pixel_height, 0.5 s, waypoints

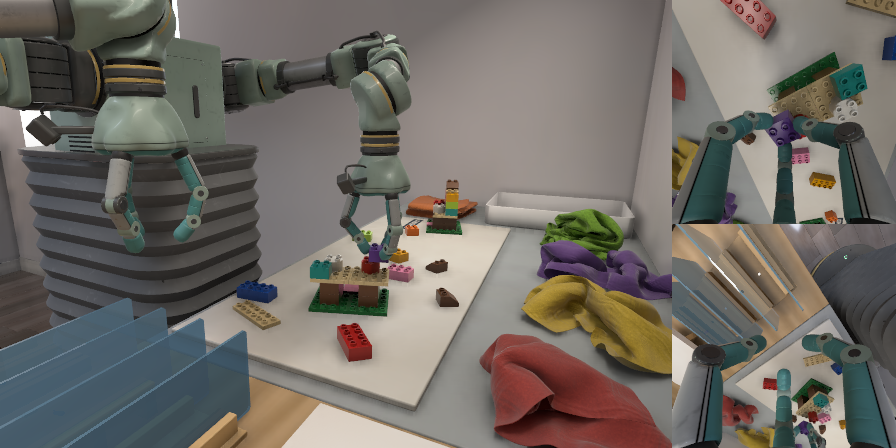R -212 127 477, 0 100 0, 13 0 99, 47, tips 0 -31 146, 28 16 146, -27 16 147. L 69 203 666, 1 100 0, -99 1 13, 28, tips 0 20 144, 21 -10 146, -20 -10 146. Base. Camera 317, 0 24 97, 100 0 0

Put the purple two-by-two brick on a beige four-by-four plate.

R150231190500500500501t500500500i499500500m500500500 L378248112499502500485t500490495i479507490m521507490 B500500500
